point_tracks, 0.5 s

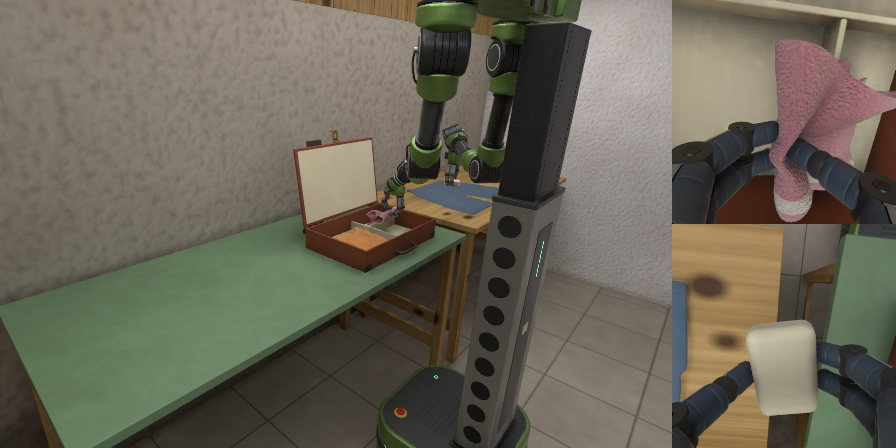R 543 -200 1885, -1 94 35, -54 28 -79, 41, tips 0 -29 145, 12 29 146, -12 30 146. L 242 -49 1761, -9 91 41, -73 -34 59, 3, tips 0 10 142, 12 -10 144, -12 -10 144. Base. Camera 665, 2 -94 -35
0: (454.0, 154.8, 1.843)
1: (453.1, 179.1, 1.909)
2: (449.0, 181.7, 1.860)
3: (0.000, -0.029, 0.145)
4: (0.012, 0.029, 0.146)
5: (-0.012, 0.030, 0.146)
10: (394.6, 185.8, 1.712)
11: (388.2, 210.9, 1.768)
12: (392.5, 212.6, 1.754)
13: (0.000, 0.010, 0.142)
14: (0.012, -0.010, 0.144)
15: (-0.012, -0.010, 0.144)
base: (0.000, 0.000, 0.000)

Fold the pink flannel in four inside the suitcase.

0: (454.0, 154.7, 1.843)
1: (452.6, 179.3, 1.903)
2: (449.5, 181.3, 1.866)
3: (0.000, -0.018, 0.142)
4: (0.012, 0.019, 0.144)
5: (-0.012, 0.020, 0.144)
10: (400.3, 190.2, 1.698)
11: (393.2, 215.1, 1.755)
12: (397.0, 216.7, 1.744)
13: (0.000, -0.013, 0.129)
14: (0.012, 0.008, 0.136)
15: (-0.012, 0.008, 0.135)
